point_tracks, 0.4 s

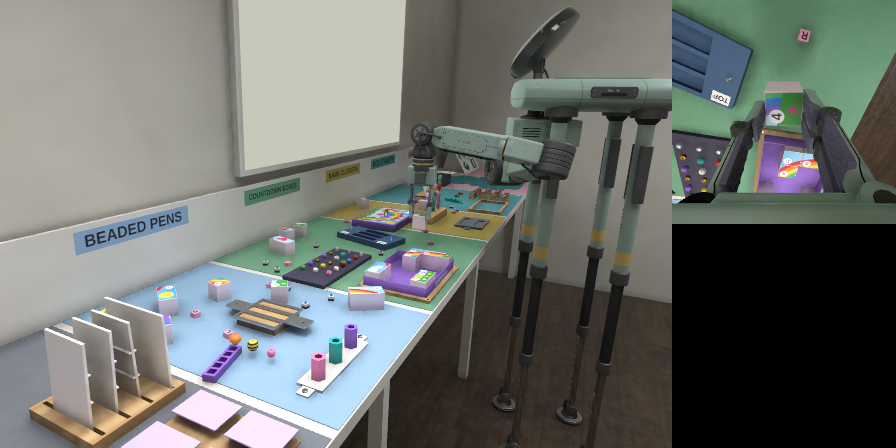R 264 -35 1434, -1 96 26, 95 9 -31, 38. Base. Camera 460, 1 -97 -26
0: (421.3, 173.9, 1.402)
1: (409.7, 211.0, 1.443)
2: (428.4, 212.7, 1.425)
base: (0.000, 0.000, 0.000)

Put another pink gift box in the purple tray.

0: (430.2, 179.4, 1.304)
1: (418.1, 219.1, 1.346)
2: (437.1, 221.1, 1.325)
